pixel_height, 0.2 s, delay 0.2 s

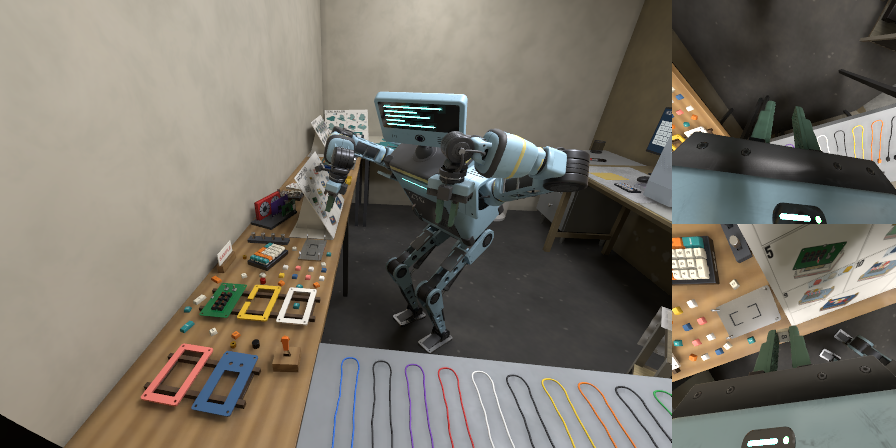R -31 492 1091, -25 97 8, 28 0 96, 17. L 308 394 778, 1 100 1, 76 0 -65, 26. Base. Camera 645, 0 46 89, 100 1 0

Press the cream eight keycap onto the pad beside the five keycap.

R321180239500474498483 L444219252 B500500500
